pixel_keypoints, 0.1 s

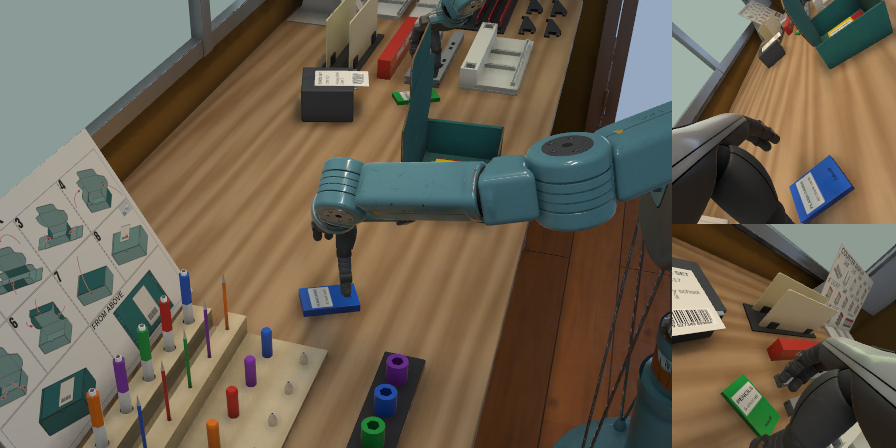R 192 -343 1937, -3 82 57, -36 -54 76, 66, tips 15 6 124, 21 87 125, 4 88 126. L -2 56 1337, -2 81 58, 22 57 -79, 96, tips 16 21 118, 21 -114 119, 4 -115 120. Base. Camera 879, 1 -84 -55

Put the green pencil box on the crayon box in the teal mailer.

R590181504593274502578247506t500500500i500500500m500500500 L499454501507592500489522500t500500500i500501501m500500500 B500500500
